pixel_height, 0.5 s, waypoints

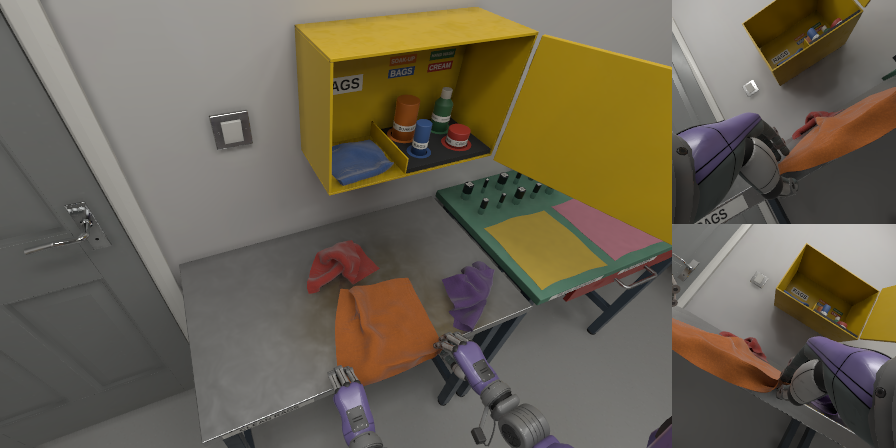R 271 819 398, -35 69 63, -26 -72 64, 0, tips 14 44 124, 20 58 126, 4 58 125, -12 56 120. L 41 824 320, -21 70 68, 27 71 -65, 36, tips 15 -22 125, 21 -72 126, 3 -72 126, -13 -72 122. Base. Camera 824, 1 70 71, 100 -2 0

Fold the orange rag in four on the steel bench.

R440350002499500501501t506537477i499474487m500487494r500496500 L345384000499501499501t500501499i500500501m500500500r500500500 B500500500
